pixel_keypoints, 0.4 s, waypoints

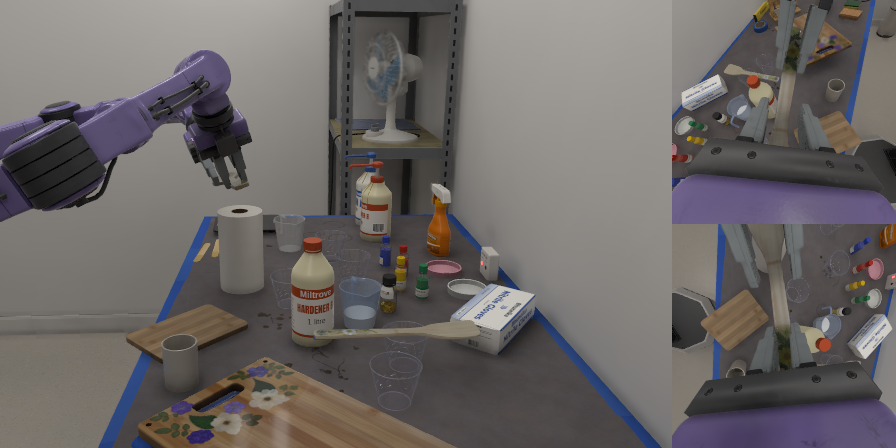R -191 -88 1135, 14 73 67, 89 -39 24, 21. L -217 -102 1214, 45 73 -51, -89 39 -23, 42. Camera 1391, 1 -95 -30

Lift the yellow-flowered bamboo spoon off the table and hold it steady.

R381349500393432502403426498 L373372492380440493408423493
